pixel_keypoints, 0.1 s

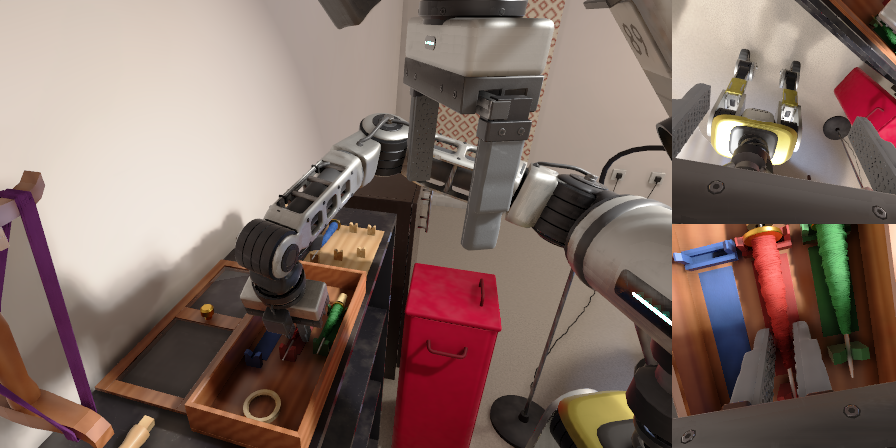R -60 169 626, 10 67 74, 96 12 -24, 16. L 84 -24 307, 0 88 47, -14 -47 87, 110. Base. Camera 469, 0 -88 -47

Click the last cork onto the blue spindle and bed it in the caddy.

R446591495447650497474657494 L631194500
